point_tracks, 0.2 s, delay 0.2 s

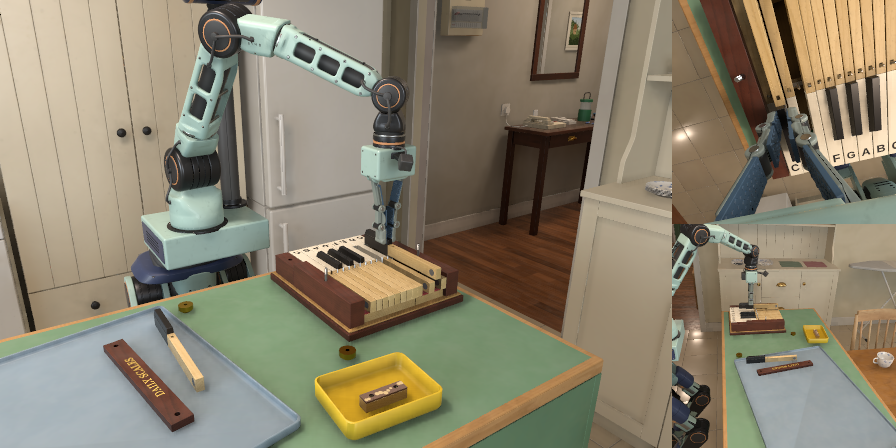R 103 18 1074, 0 94 33, -84 18 -51, 10. Base. Camera 472, 0 -95 -32
0: (386.8, 175.4, 1.034)
1: (390.4, 230.2, 1.082)
2: (378.8, 232.9, 1.066)
base: (0.000, 0.000, 0.000)

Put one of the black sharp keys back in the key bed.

0: (386.6, 178.9, 1.037)
1: (388.4, 233.9, 1.081)
2: (380.7, 235.7, 1.071)
